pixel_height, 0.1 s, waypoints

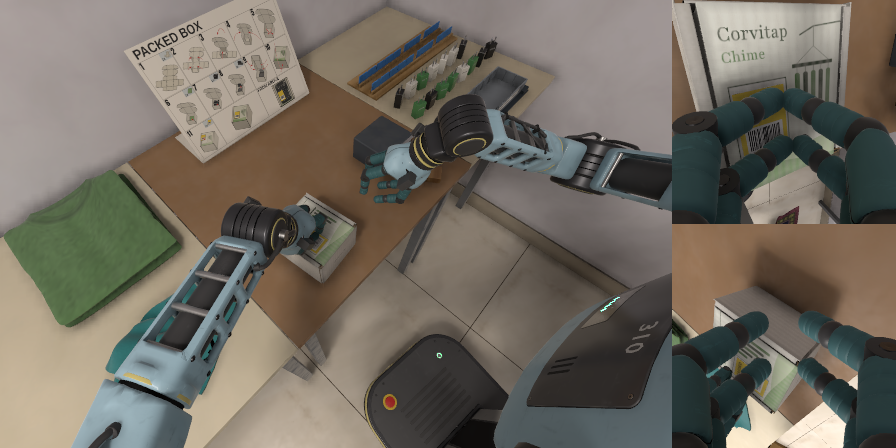R 66 500 381, -52 84 16, 81 54 -23, 18, tips 19 -17 131, 19 17 131, -19 18 131, -19 -17 131. L -71 539 302, 20 86 47, 58 -49 65, 0, tips 18 6 130, 19 -7 130, -19 0 130, -19 13 130. Base. Camera 654, -2 86 51, 100 2 0

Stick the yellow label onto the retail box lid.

R373186154500502500501t500500500i500500501m500500500r500500500 L309234101500501499501t500499499i500503499m500501500r500498500 B500500500
